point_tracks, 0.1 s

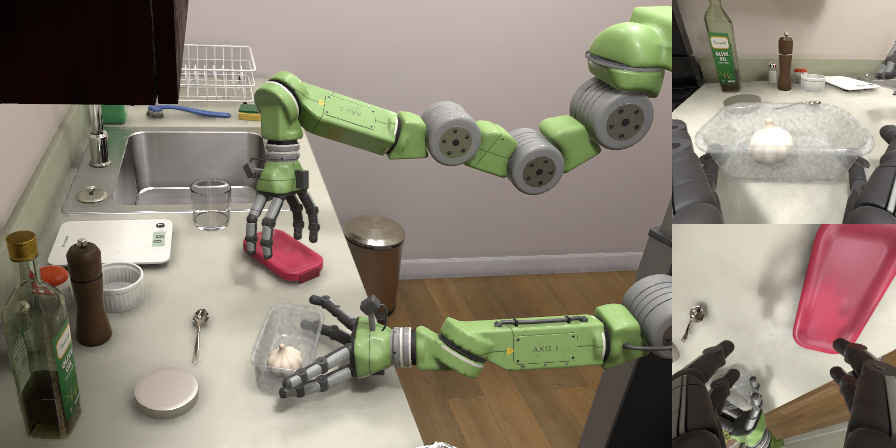R -95 32 1172, -1 97 24, 58 -19 79, 110, tips 19 -63 147, 18 63 147, -18 64 147, -18 -63 147. L -62 189 997, -99 3 17, 14 -46 88, 126, tips 18 101 127, 18 -103 128, -18 -80 144, -18 82 143. Camera 680, 7 -88 -47
0: (281.9, 174.8, 1.143)
1: (258.2, 248.6, 1.121)
2: (304.9, 233.1, 1.223)
3: (0.019, -0.063, 0.147)
4: (0.018, 0.063, 0.147)
5: (-0.018, 0.064, 0.147)
6: (-0.018, -0.063, 0.147)
10: (372.2, 346.2, 0.977)
11: (302.9, 317.9, 1.061)
12: (284.6, 377.8, 0.933)
13: (0.018, 0.101, 0.127)
14: (0.018, -0.103, 0.128)
15: (-0.018, -0.080, 0.144)
16: (-0.018, 0.082, 0.143)

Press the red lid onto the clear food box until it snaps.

0: (277.8, 167.1, 1.189)
1: (254.8, 238.2, 1.174)
2: (305.7, 222.8, 1.266)
10: (372.0, 346.6, 0.977)
11: (302.8, 318.3, 1.061)
12: (284.4, 378.2, 0.933)
13: (0.018, 0.102, 0.126)
14: (0.018, -0.103, 0.129)
15: (-0.018, -0.063, 0.150)
16: (-0.018, 0.067, 0.149)
